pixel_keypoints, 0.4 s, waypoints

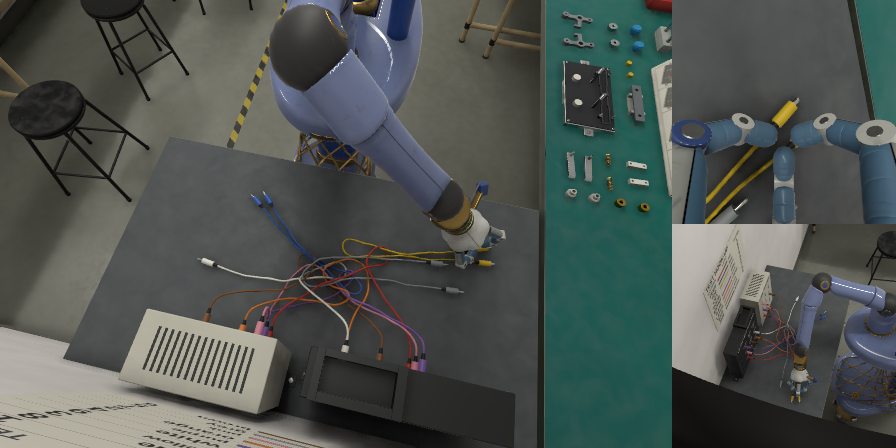R 311 49 835, 53 36 77, 39 70 -60, 14, tips 0 -15 132, 13 7 132, -13 8 133. Base. Camera 809, 2 -39 -92

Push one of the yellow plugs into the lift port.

R623504527633524525644544520t500500500i500500500m500501500 B500500500
